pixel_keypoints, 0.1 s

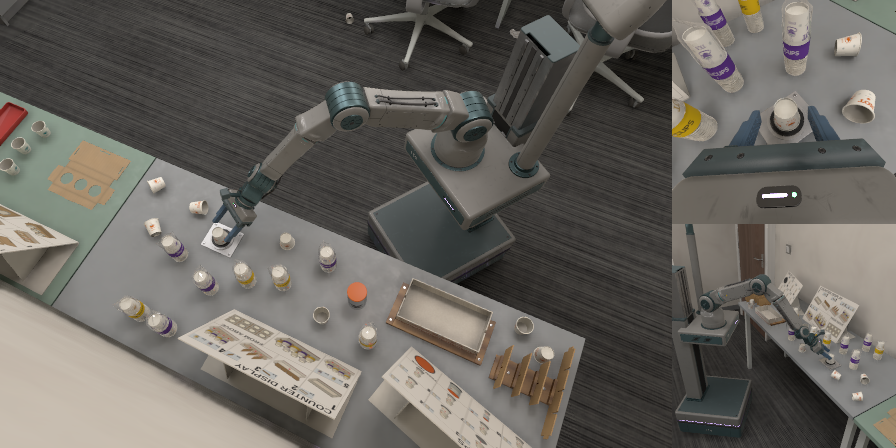R -349 15 1514, -62 66 43, -55 -75 37, 67. Base. Camera 1443, -4 -41 -91

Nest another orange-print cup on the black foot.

R418456489405514489391483489 B500500500
